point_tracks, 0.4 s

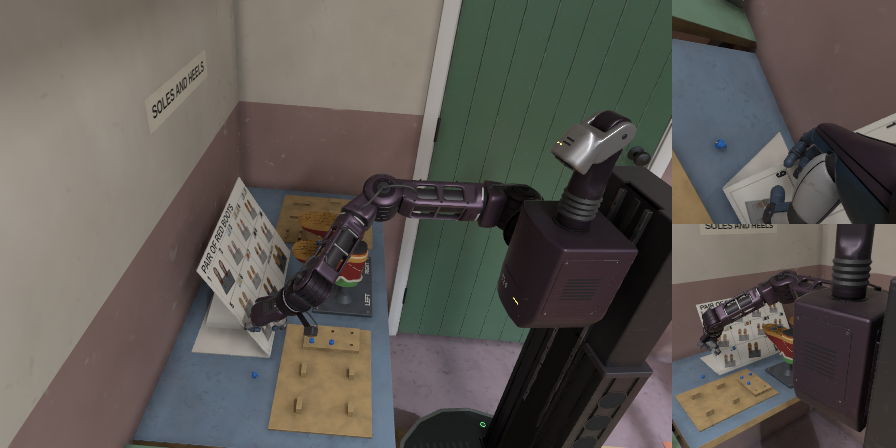R -160 243 1063, -10 57 81, -99 4 -15, 13, tips 14 21 91, 14 58 92, 6 36 63, -8 34 55, -18 33 50. Base. Camera 1676, 6 -83 -56
0: (264.3, 306.6, 0.966)
1: (272.7, 328.2, 1.066)
2: (258.1, 329.3, 1.061)
3: (0.014, 0.021, 0.091)
4: (0.014, 0.058, 0.092)
5: (0.006, 0.036, 0.063)
6: (-0.008, 0.034, 0.055)
7: (-0.018, 0.033, 0.050)
base: (0.000, 0.000, 0.000)

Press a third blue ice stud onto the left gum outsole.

0: (267.6, 329.7, 0.962)
1: (268.5, 343.5, 1.069)
2: (254.4, 347.7, 1.056)
5: (0.006, 0.037, 0.062)
7: (-0.018, 0.033, 0.049)
